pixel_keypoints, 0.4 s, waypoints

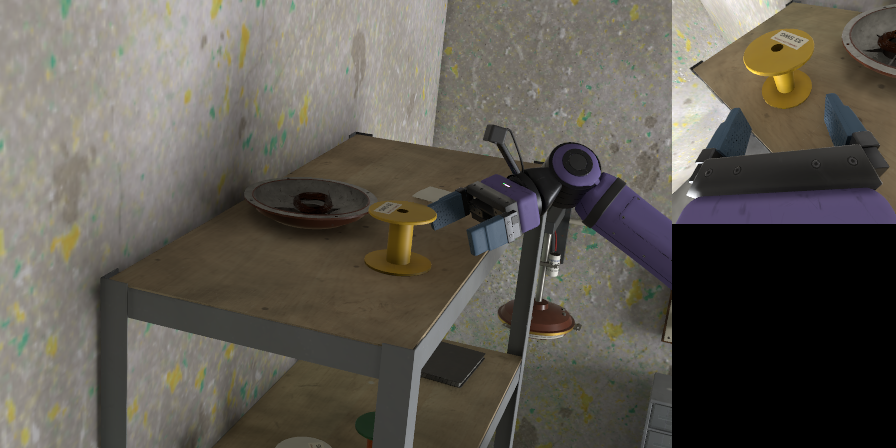R 165 4 1367, -87 39 -30, -43 -33 84, 91. Camera 881, 7 -94 -32

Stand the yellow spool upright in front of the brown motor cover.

R642472479
